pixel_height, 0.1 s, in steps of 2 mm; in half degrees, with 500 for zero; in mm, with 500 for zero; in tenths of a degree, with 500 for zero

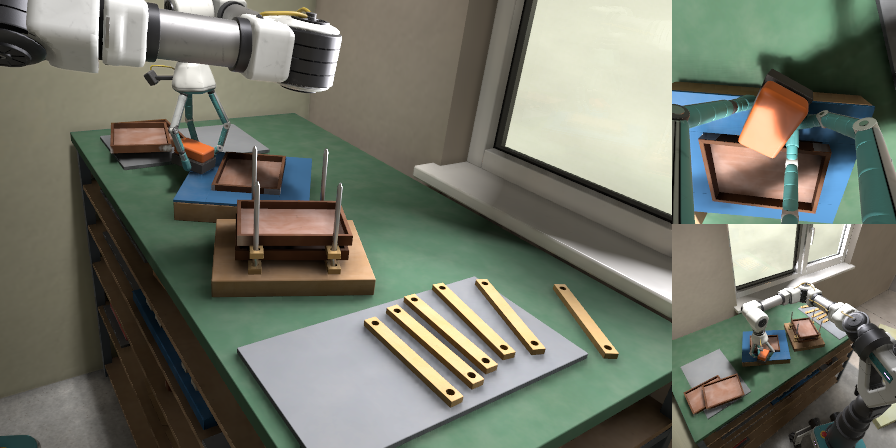R -249 429 1131, 7 100 -4, 43 1 90, 36, tips 0 -41 198, 4 15 193, -5 15 194. Base. Camera 1290, 4 44 90, 100 -8 0

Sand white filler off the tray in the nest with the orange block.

R203153430493510486485t500536491i491479493m505474494 B500500500
